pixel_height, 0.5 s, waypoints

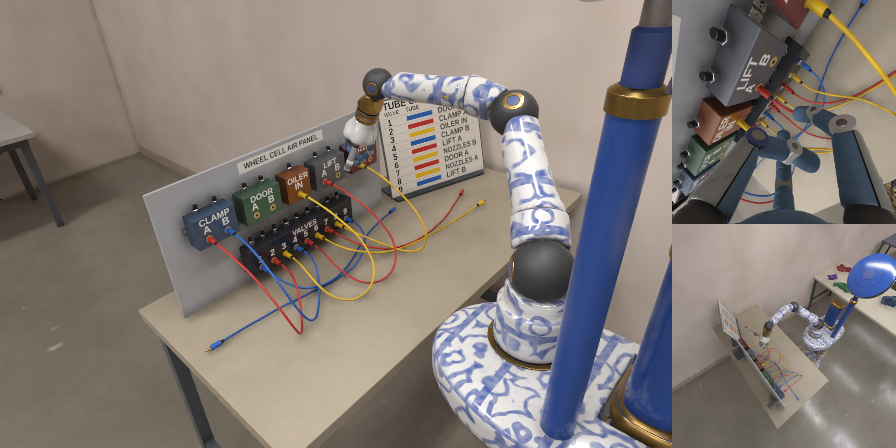R -8 517 1199, -33 90 28, 67 44 -60, 31, tips 0 28 103, 18 10 146, -18 10 146. Base. Camera 814, -5 51 86, 100 9 0

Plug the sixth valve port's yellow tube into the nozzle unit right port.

R348161296501500501501t500500499i500500499m500500500 B538457500
